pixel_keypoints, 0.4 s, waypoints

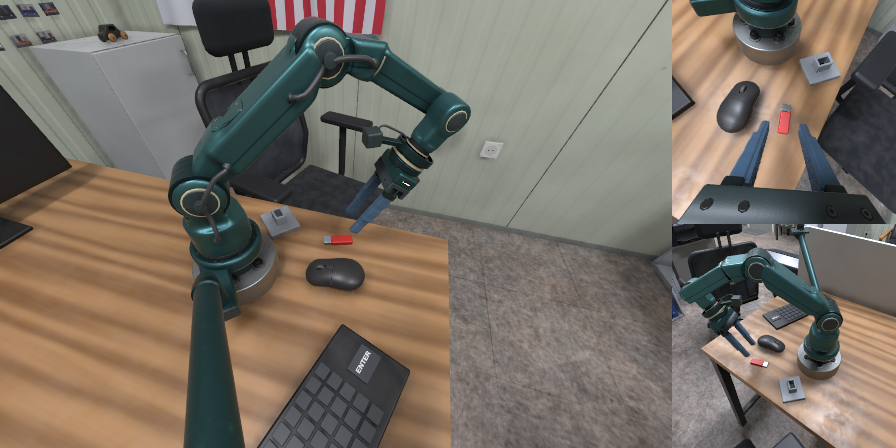R 37 -13 483, -54 63 57, -11 -72 69, 42. Camera 409, 0 -70 -71

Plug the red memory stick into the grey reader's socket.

R553446558512520544509488542
